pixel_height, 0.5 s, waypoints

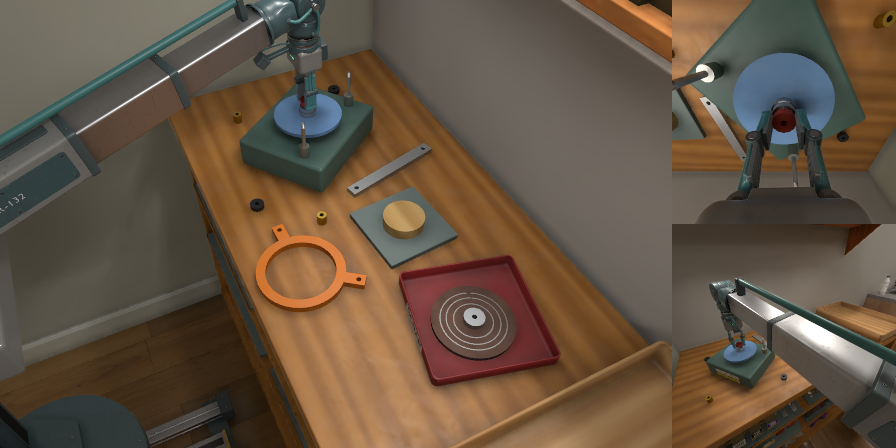R -71 774 1056, 0 100 0, -46 0 89, 29. Base. Camera 916, -1 75 66, 100 1 0

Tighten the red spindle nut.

R306097142500634500471 B500500500
